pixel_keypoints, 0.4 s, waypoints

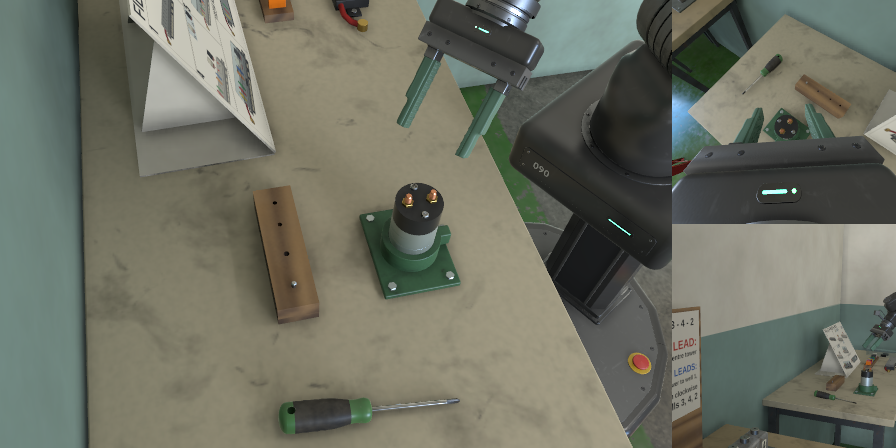R 104 -97 692, -43 87 26, -82 -49 29, 60. Camera 731, 4 -58 -82

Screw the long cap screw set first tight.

R656194501631383496566330498
